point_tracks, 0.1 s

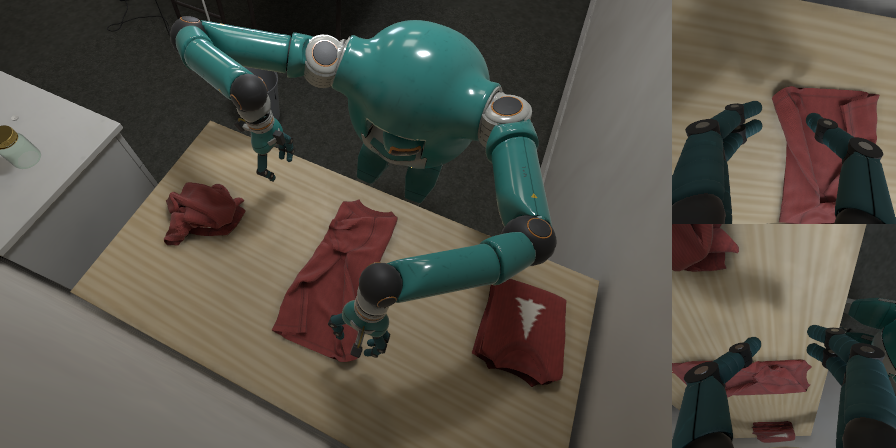R -145 -147 974, 12 49 86, 43 -81 40, 51, tips 0 -35 145, 12 34 147, -12 34 147. L 41 247 817, -14 63 77, -93 -35 12, 49, tips 0 34 145, 12 -32 147, -12 -32 147. Base. Camera 950, 1 -44 -90
0: (264.2, 131.8, 0.870)
1: (270.4, 175.5, 0.959)
2: (284.2, 154.4, 0.988)
3: (0.000, -0.035, 0.145)
4: (0.012, 0.034, 0.147)
5: (-0.012, 0.034, 0.147)
10: (365.7, 314.3, 0.725)
11: (339.4, 333.3, 0.821)
12: (369.7, 345.8, 0.813)
13: (0.000, 0.034, 0.145)
14: (0.012, -0.032, 0.147)
15: (-0.012, -0.032, 0.147)
base: (0.000, 0.000, 0.000)

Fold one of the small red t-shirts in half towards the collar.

3: (0.000, -0.034, 0.145)
10: (370.3, 314.6, 0.725)
11: (341.6, 332.9, 0.820)
12: (371.6, 345.0, 0.815)
13: (0.000, 0.033, 0.146)
15: (-0.012, -0.031, 0.147)
